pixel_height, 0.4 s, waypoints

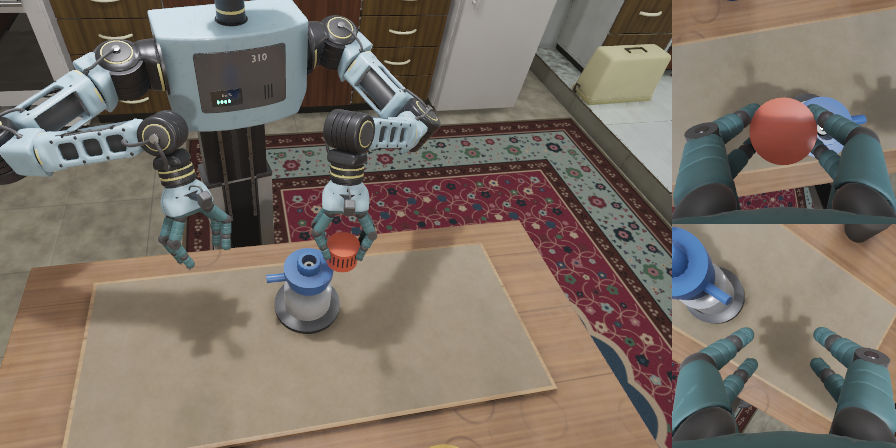R -199 677 548, 25 89 -39, -72 -11 -69, 58, tips 19 -37 131, 19 37 131, -19 37 131, -19 -38 131. L 59 664 556, 2 91 -41, -100 1 -2, 42, tips 18 29 130, 19 -30 131, -19 -31 131, -19 30 130. Base. Camera 883, 5 73 68, 100 -7 0

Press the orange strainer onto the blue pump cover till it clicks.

R199250205499500500501t500500500i500500500m500500500r500500500 L309245214501511501485t499470490i503548474m503549472r503452471 B500500500
